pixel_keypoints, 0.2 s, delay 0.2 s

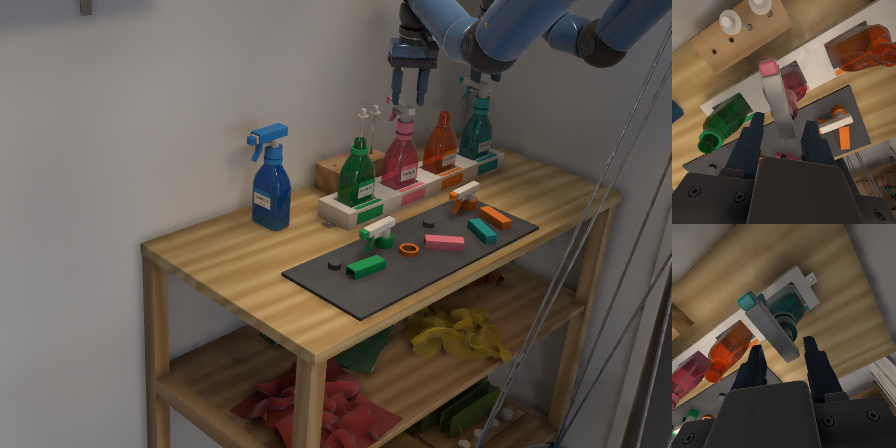R 347 -342 2062, -7 89 44, 93 -10 35, 42. L 151 -264 1879, -7 89 45, 99 2 13, 42. Base. Camera 828, 7 -89 -45

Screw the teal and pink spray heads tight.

R654212503641289506652288501 L576240504577323503562322505 B500500500
